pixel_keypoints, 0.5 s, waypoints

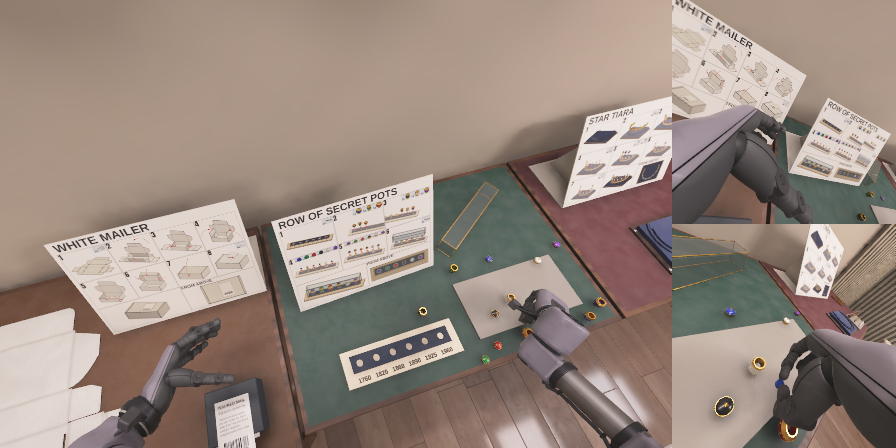R 509 234 826, -1 49 87, 70 -62 36, 1, tips 15 34 108, 22 55 109, 5 45 63, -12 42 56, -28 40 51. L -224 247 597, 83 -9 55, 47 63 -62, 96, tips 15 12 123, 26 -105 124, 5 -106 125, -16 -106 122, -40 -102 103. Base. Head -17 60. Camera 877, 0 -50 -87

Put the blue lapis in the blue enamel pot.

R770613493734633497737631490t501507497i500494497m500500500r500500500l500500500 L314719498392729499378650499t500500500 B500499500
